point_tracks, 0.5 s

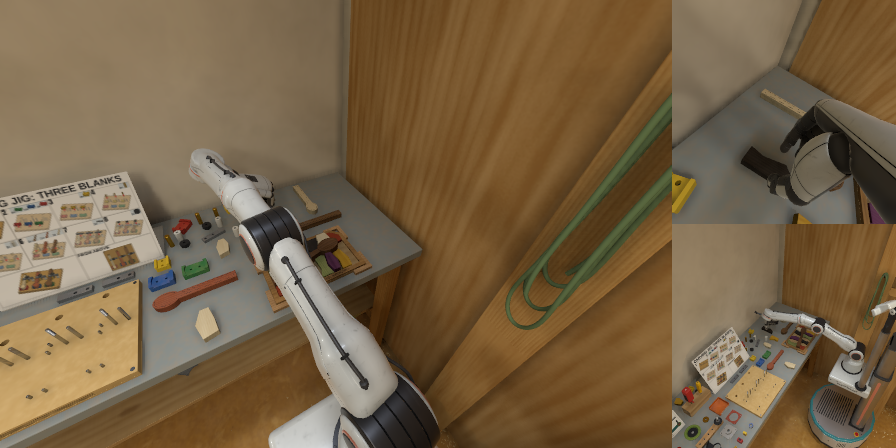R -299 -68 1015, -10 63 77, 84 -36 40, 24, tips 21 34 177, 22 98 178, 9 62 106, -14 57 94, -30 56 85. Base. Camera 671, 0 -75 -66
0: (254.2, 182.7, 0.922)
1: (253.1, 207.6, 1.006)
2: (264.0, 203.8, 1.024)
3: (0.021, 0.034, 0.177)
4: (0.022, 0.098, 0.178)
5: (0.009, 0.062, 0.106)
6: (-0.014, 0.057, 0.094)
7: (-0.030, 0.056, 0.085)
base: (0.000, 0.000, 0.000)

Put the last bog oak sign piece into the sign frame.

0: (254.3, 184.4, 0.931)
1: (252.8, 208.6, 1.016)
2: (263.6, 204.8, 1.034)
3: (0.021, 0.035, 0.177)
4: (0.022, 0.098, 0.177)
5: (0.008, 0.061, 0.105)
6: (-0.014, 0.058, 0.093)
